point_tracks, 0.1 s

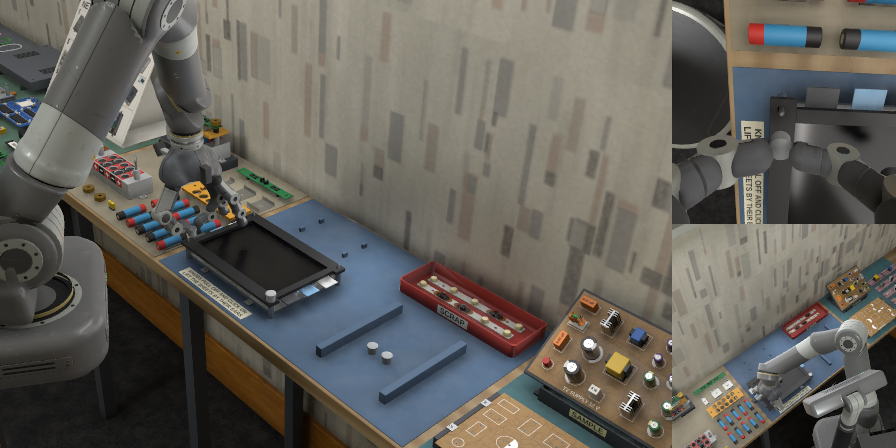R -277 6 1609, -2 87 50, 74 -32 60, 11, tips 0 -20 158, 30 94 177, 0 14 160, -30 95 176. Base. Camera 899, 3 -86 -50
0: (188.1, 170.6, 1.549)
1: (185.3, 228.8, 1.599)
2: (198.6, 223.7, 1.618)
3: (0.000, -0.020, 0.158)
4: (0.030, 0.094, 0.177)
5: (0.000, 0.014, 0.160)
6: (-0.030, 0.095, 0.176)
base: (0.000, 0.000, 0.000)

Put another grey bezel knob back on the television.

0: (183.5, 170.9, 1.562)
1: (183.1, 227.5, 1.616)
2: (191.7, 224.2, 1.628)
3: (0.000, -0.014, 0.155)
5: (0.000, 0.004, 0.155)
